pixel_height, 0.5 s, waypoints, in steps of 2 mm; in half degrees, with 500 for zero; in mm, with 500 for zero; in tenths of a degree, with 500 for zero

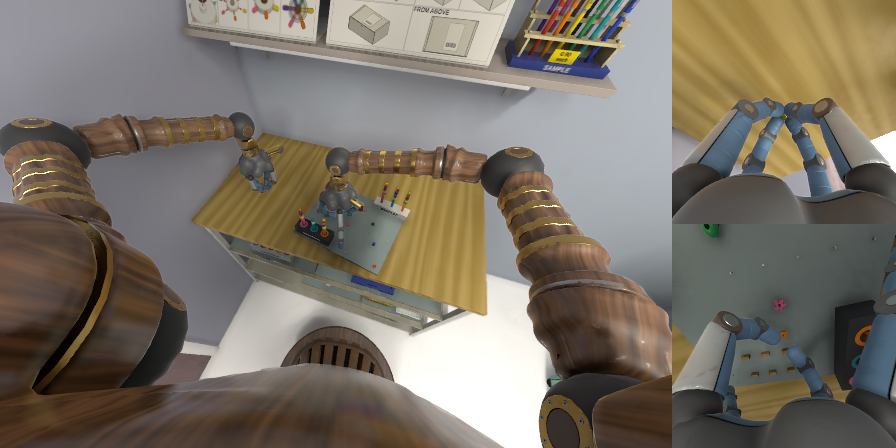R 9 741 512, 0 100 0, -100 0 -7, 19, tips 0 -19 163, 145 0 158, 0 19 163, -145 0 158. L -303 717 648, 0 100 0, 97 0 -22, 8, tips 0 13 177, 13 1 178, 0 -14 178, -14 1 178. Base. Camera 1617, 0 84 54, 100 0 0

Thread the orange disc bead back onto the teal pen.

R337216432500500500501t500500500i501500499m500500500r500500500 L264185450500500500492t499496498i495501496m500505497r504499498
